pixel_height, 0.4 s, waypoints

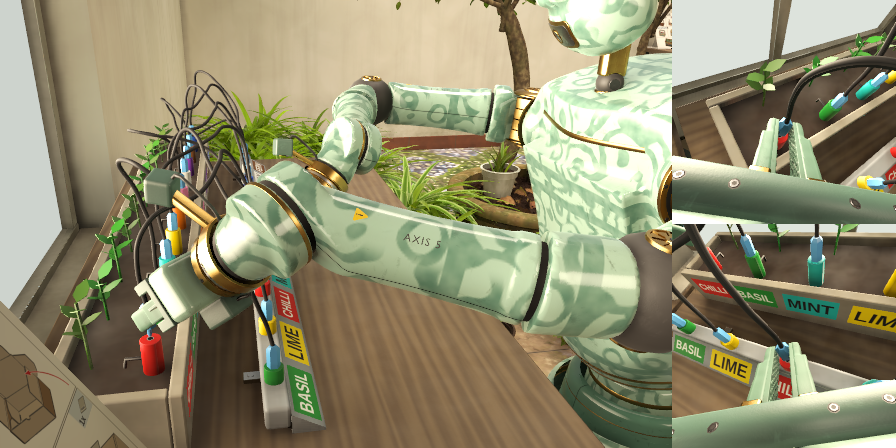R -95 351 742, -57 64 -51, -65 2 76, 13. L -180 304 513, -67 64 38, 50 0 87, 13. Base. Camera 437, 0 37 93, 100 -1 0

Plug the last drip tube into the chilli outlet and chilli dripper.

R266266072501500499487 L154324119500500499487 B500500500
